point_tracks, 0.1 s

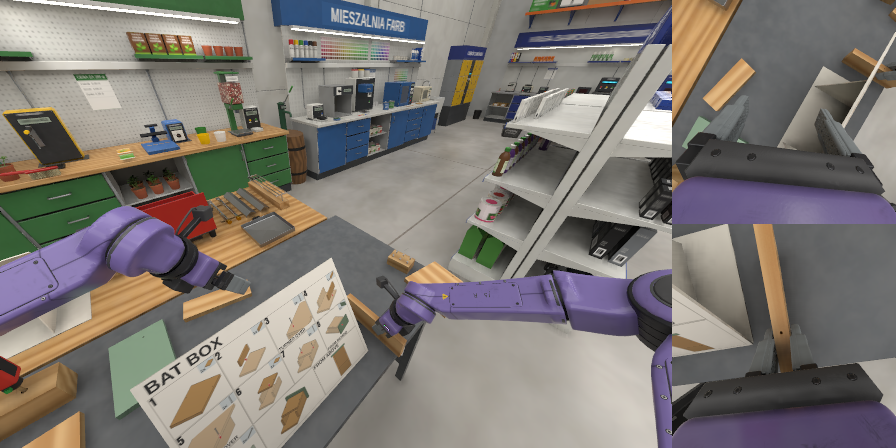R 130 296 652, -26 60 76, 73 -40 56, 21. L -241 115 484, 15 44 89, 90 32 -31, 94. Base. Head 0 35. Camera 671, 0 -82 -58
0: (399.5, 312.6, 0.561)
1: (375.3, 329.6, 0.640)
2: (384.0, 320.3, 0.663)
10: (181.5, 259.8, 0.378)
11: (243.8, 286.9, 0.466)
12: (204.8, 266.2, 0.502)
base: (0.000, 0.000, 0.000)
head: (0.003, 0.616)

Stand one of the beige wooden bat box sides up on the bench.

0: (398.8, 313.3, 0.561)
1: (377.3, 327.8, 0.647)
2: (381.5, 323.3, 0.658)
10: (176.5, 266.4, 0.398)
11: (236.5, 288.6, 0.492)
12: (193.2, 276.7, 0.515)
